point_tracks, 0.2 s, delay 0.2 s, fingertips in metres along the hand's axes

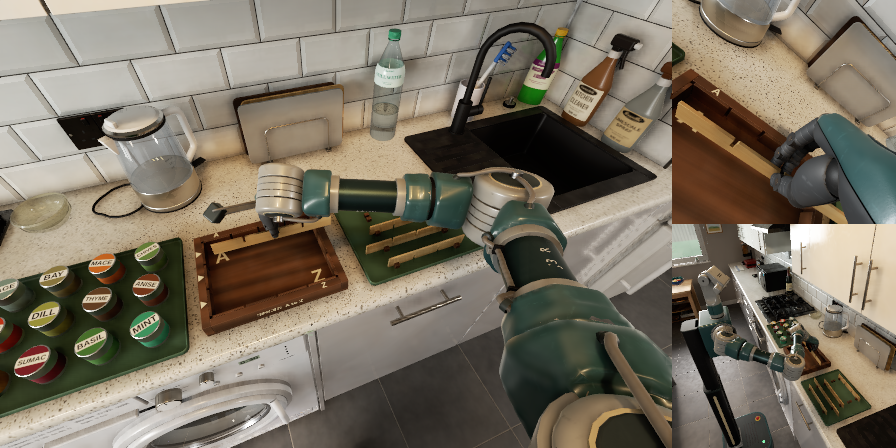R -134 13 667, 0 67 75, -36 -69 62, 0, tips 15 40 124, 24 55 125, 7 54 126, -10 43 57, -22 41 52. Base. Head -20 49. Camera 1506, 0 -66 -75
0: (263.1, 187.2, 0.578)
1: (273.9, 232.4, 0.661)
2: (271.6, 225.8, 0.673)
3 thumb: (0.015, 0.040, 0.124)
4 index: (0.024, 0.055, 0.125)
5 middle: (0.007, 0.054, 0.126)
6 ring: (-0.010, 0.043, 0.057)
7 little: (-0.022, 0.041, 0.052)
base: (0.000, 0.000, 0.000)
head: (-0.350, 0.848)

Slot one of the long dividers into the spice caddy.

0: (248.4, 194.5, 0.575)
1: (261.1, 238.9, 0.659)
2: (259.1, 232.2, 0.671)
3 thumb: (0.016, 0.047, 0.122)
4 index: (0.023, 0.051, 0.124)
5 middle: (0.006, 0.051, 0.124)
